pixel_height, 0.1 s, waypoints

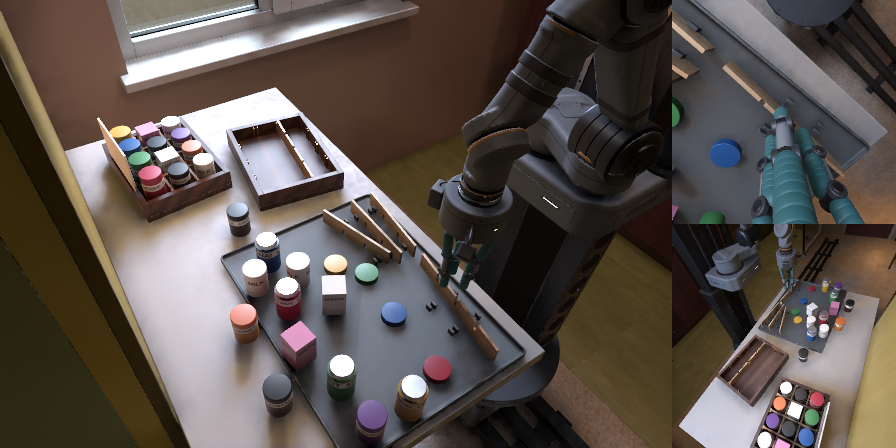R 219 705 564, -1 100 1, 91 0 42, 25. Camera 779, 1 72 70, 100 -2 0

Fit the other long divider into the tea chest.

R458283068499499500500
